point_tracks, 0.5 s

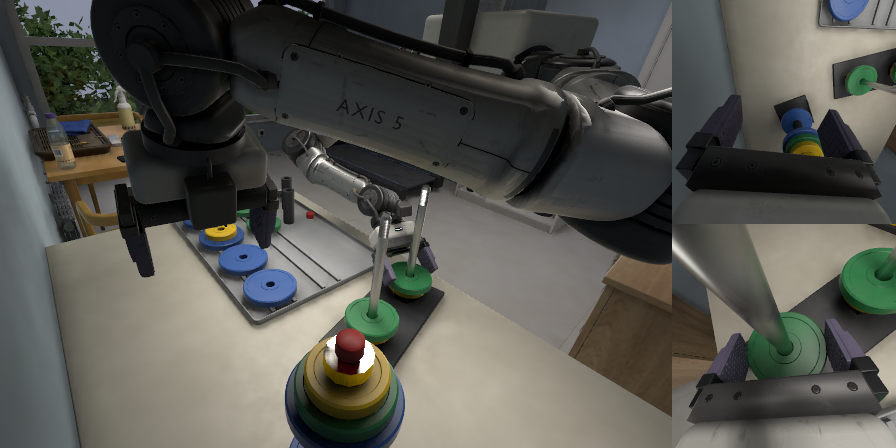R 151 98 692, 32 85 -43, -91 15 -38, 91. L -122 14 319, -18 73 65, 86 -20 47, 94. Base. Camera 479, 6 -88 -48
0: (386.5, 221.4, 0.743)
1: (430.7, 265.9, 0.713)
2: (385.7, 276.8, 0.671)
10: (193.8, 119.0, 0.241)
11: (263.1, 225.8, 0.346)
12: (136.3, 252.8, 0.293)
base: (0.000, 0.000, 0.000)

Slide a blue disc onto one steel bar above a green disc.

0: (386.6, 220.9, 0.743)
1: (431.4, 265.2, 0.714)
2: (385.1, 276.5, 0.670)
10: (193.8, 119.0, 0.241)
11: (263.2, 225.8, 0.346)
12: (136.3, 252.8, 0.293)
